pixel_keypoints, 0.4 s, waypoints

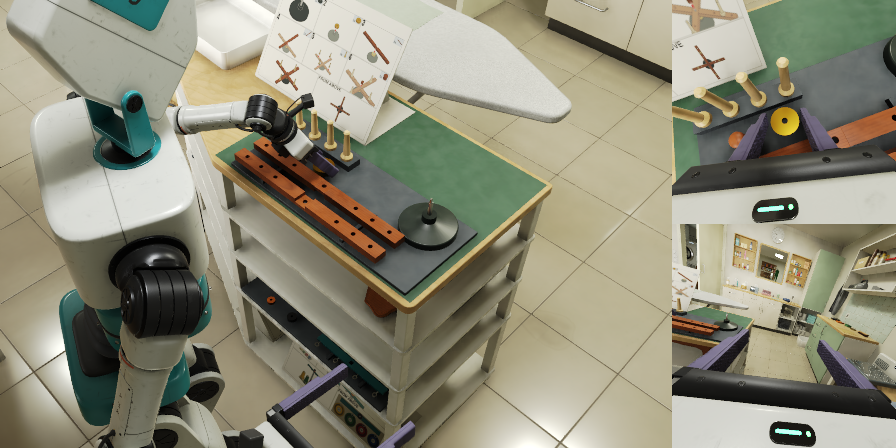R 52 256 1011, 75 -43 50, 66 46 -60, 128. L -28 -145 1664, 49 33 81, 53 62 -58, 60. Base. Camera 1143, 0 -69 -73

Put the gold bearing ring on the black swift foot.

L460375500494418503481396497 B500500500
